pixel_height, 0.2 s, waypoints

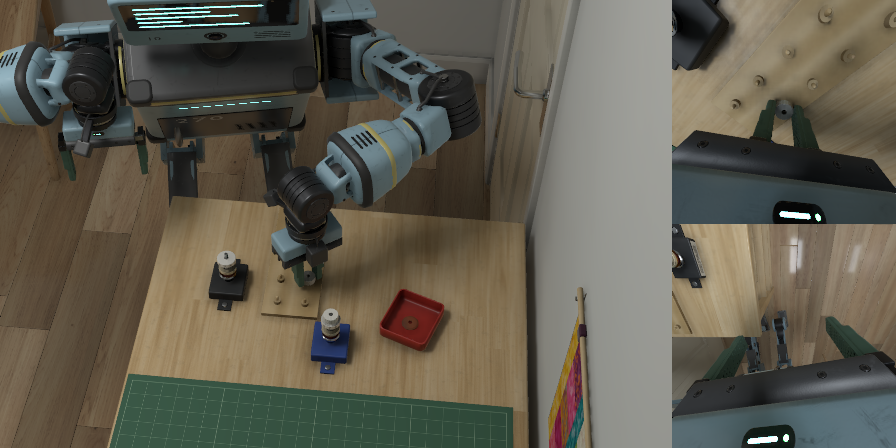R -377 1384 1315, 0 100 0, -99 0 -13, 110. L -37 1530 1203, 1 100 1, 87 -1 49, 24. Base. Camera 1560, 1 76 65, 100 -1 0

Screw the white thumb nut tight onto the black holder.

L307273032500500500477 B500500500
